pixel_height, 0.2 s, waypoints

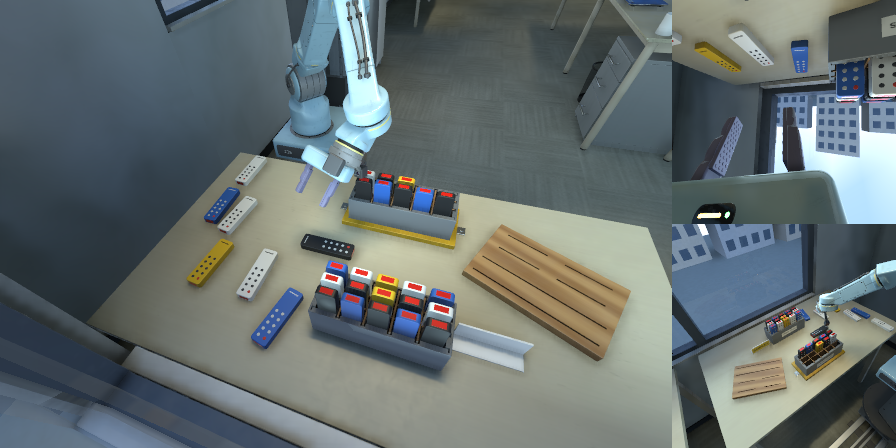R -50 438 450, -50 71 -49, 81 20 -55, 50. Base. Camera 624, -4 75 66, 100 5 0

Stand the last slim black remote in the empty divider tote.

R325203177496526487500 B500500500
